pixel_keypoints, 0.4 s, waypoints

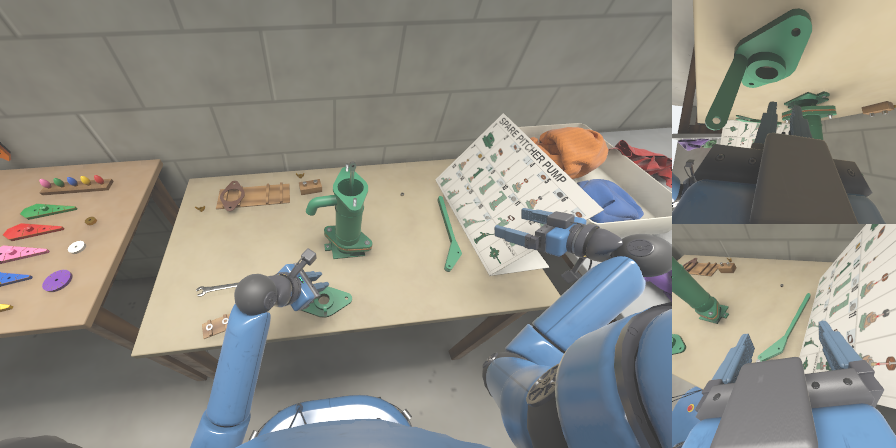R 437 -3 668, -46 -26 85, 85 -41 33, 94. L -43 148 698, 47 8 88, -57 -73 37, 21. Base. Camera 716, 0 -63 -78

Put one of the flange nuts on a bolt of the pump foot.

R734519500661512500690483500 L398658501430610492442623493 B500500500
